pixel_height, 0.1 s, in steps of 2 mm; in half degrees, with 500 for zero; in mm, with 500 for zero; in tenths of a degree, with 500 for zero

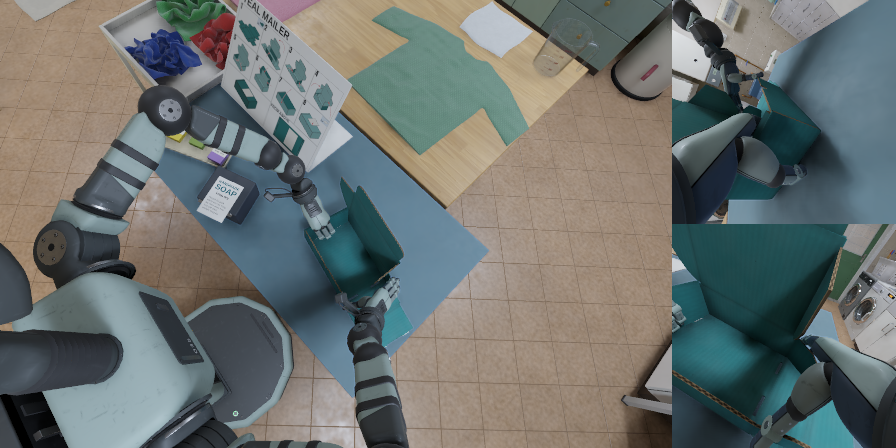R 125 897 137, -31 88 37, 87 10 49, 81, tips 3 -24 95, 12 118 83, 2 129 85, -15 121 82. L 8 928 315, 21 98 -2, -48 12 87, 33, tips 13 -17 105, 18 -62 105, 4 -62 105, -11 -62 102. Base. Camera 1814, 5 94 33, 100 -6 0

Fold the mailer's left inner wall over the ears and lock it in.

R363291456500500500500t496503501i497497502m501500500r500500500 L319227443500500499499t500500500i499502500m500500500r500500500 B500500500
